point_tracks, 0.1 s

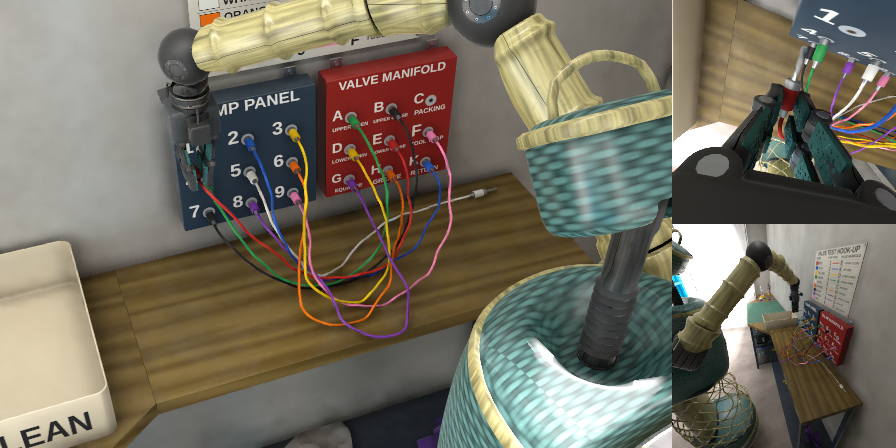R -238 -88 1533, -3 74 68, 91 -25 32, 14. Base. Camera 2007, 1 -77 -64
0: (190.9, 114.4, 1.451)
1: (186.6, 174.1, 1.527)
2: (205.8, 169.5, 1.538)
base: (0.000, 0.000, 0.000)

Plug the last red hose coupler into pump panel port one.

0: (205.5, 109.1, 1.464)
1: (204.7, 167.6, 1.542)
2: (215.9, 165.1, 1.548)
